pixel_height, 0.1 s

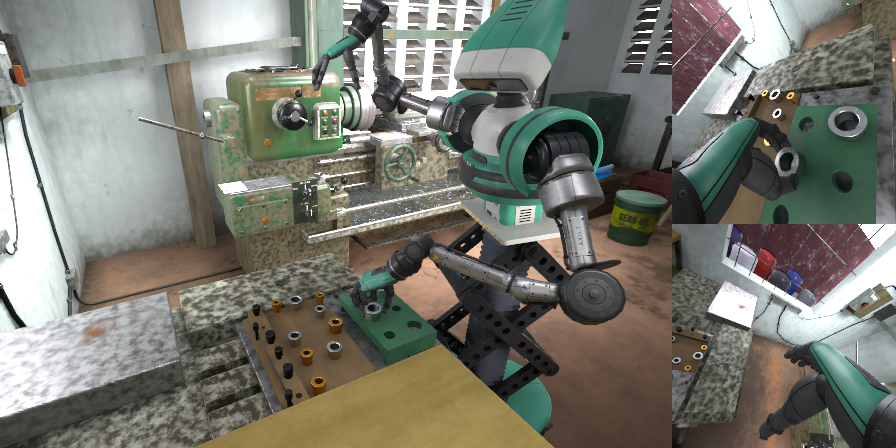R 3 97 1168, 0 100 0, -99 0 -11, 96, tips 15 -12 123, 21 106 124, 4 106 125, -13 107 122, -28 104 102. L 93 605 812, 0 100 0, 94 0 -33, 38, tips 15 -19 124, 24 -72 125, 7 -74 125, -10 -42 56, -22 -42 51. Base. Camera 683, 0 42 91, 100 1 0

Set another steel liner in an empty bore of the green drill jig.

R336085586 L372308071500500500485t501484497i499509498m500506499r500500500l500500500 B500500500
